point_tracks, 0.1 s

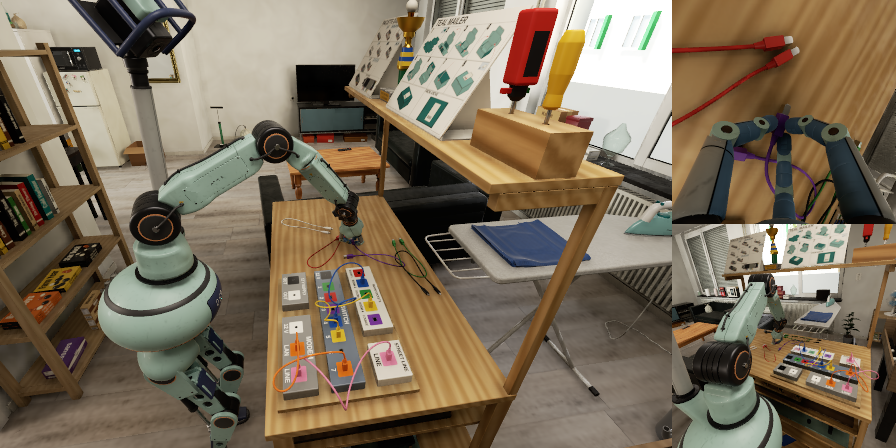R 74 68 1310, 14 54 83, 96 -27 2, 11, tips 0 -17 146, 9 5 144, -12 7 145. Base. Camera 1580, 0 -87 -50
0: (350.0, 223.8, 1.211)
1: (349.3, 240.4, 1.310)
2: (356.5, 238.3, 1.311)
3: (0.000, -0.017, 0.146)
4: (0.009, 0.005, 0.144)
5: (-0.012, 0.007, 0.145)
base: (0.000, 0.000, 0.000)

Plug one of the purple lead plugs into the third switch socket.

0: (349.9, 225.8, 1.222)
1: (350.8, 241.6, 1.322)
2: (355.4, 240.4, 1.321)
3: (0.000, -0.007, 0.141)
4: (0.004, -0.001, 0.140)
5: (-0.005, -0.002, 0.140)
